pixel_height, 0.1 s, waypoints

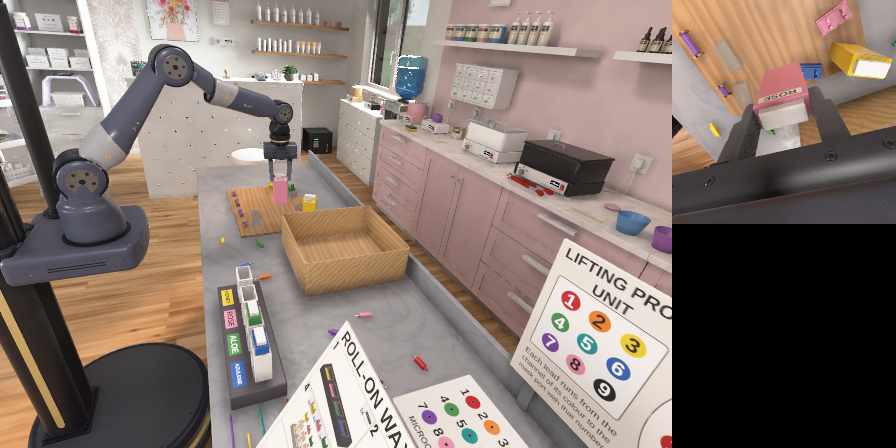R -167 454 1177, 0 100 0, 97 0 24, 49. Base. Camera 645, 3 47 88, 100 -7 0

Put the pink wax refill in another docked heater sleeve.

R277171228500516500489 B500500500
